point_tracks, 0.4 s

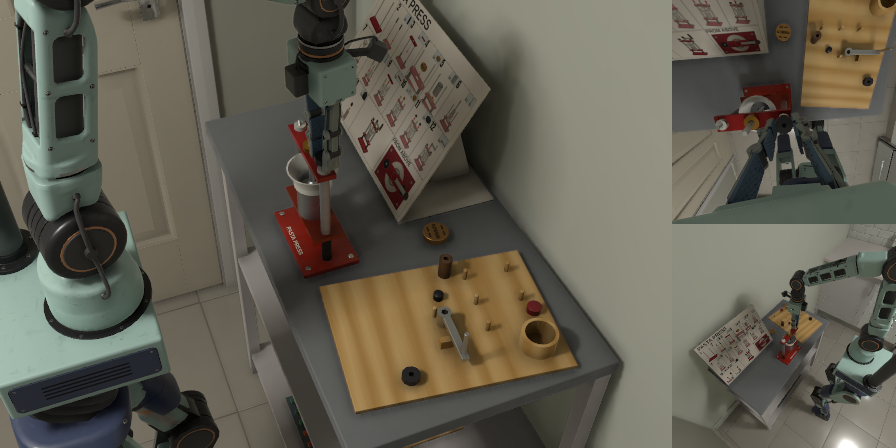R -18 -111 1298, 1 70 71, 51 61 -61, 27. Base. Camera 1089, -1 -71 -71
0: (321.3, 85.5, 1.213)
1: (315.6, 141.5, 1.312)
2: (331.0, 158.6, 1.283)
base: (0.000, 0.000, 0.000)

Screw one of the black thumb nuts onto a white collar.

0: (321.4, 89.5, 1.217)
1: (317.4, 146.9, 1.314)
2: (329.3, 160.2, 1.292)
